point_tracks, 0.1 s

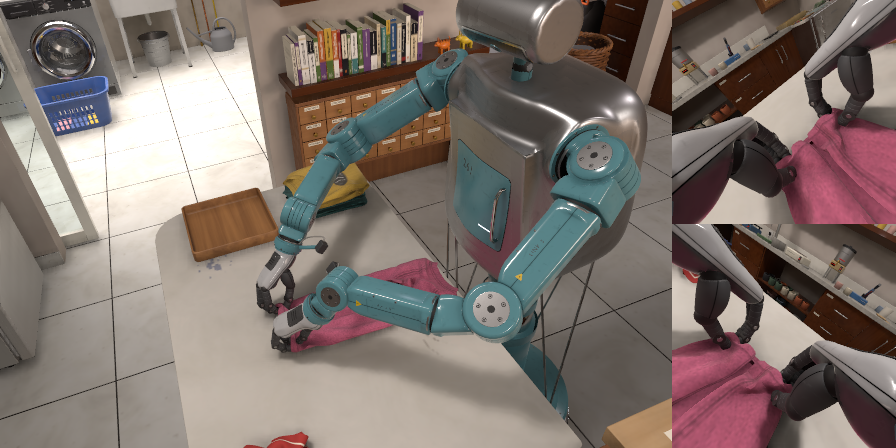R -123 194 1212, 21 86 47, -84 40 -36, 4, tips 17 41 121, 21 58 124, 4 61 124. L -85 254 1129, 8 64 76, 98 -18 5, 4, tips 16 -41 121, 21 -59 124, 4 -62 124. Base. Camera 899, -7 -79 -61
0: (268.1, 263.9, 1.156)
1: (286.6, 304.0, 1.216)
2: (277.6, 308.7, 1.208)
3: (0.017, 0.041, 0.121)
4: (0.021, 0.058, 0.124)
5: (0.004, 0.061, 0.124)
10: (287.6, 311.8, 1.038)
11: (301.1, 339.2, 1.130)
12: (290.2, 341.3, 1.128)
13: (0.016, -0.041, 0.121)
14: (0.021, -0.059, 0.124)
15: (0.004, -0.062, 0.124)
base: (0.000, 0.000, 0.000)

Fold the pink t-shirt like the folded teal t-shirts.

0: (269.0, 264.9, 1.159)
1: (287.0, 305.1, 1.219)
2: (279.5, 309.1, 1.211)
3: (0.017, 0.048, 0.119)
4: (0.020, 0.051, 0.122)
5: (0.004, 0.057, 0.124)
10: (288.9, 312.6, 1.040)
11: (301.7, 340.0, 1.132)
12: (292.6, 341.8, 1.131)
13: (0.016, -0.045, 0.121)
14: (0.021, -0.054, 0.123)
15: (0.004, -0.059, 0.124)
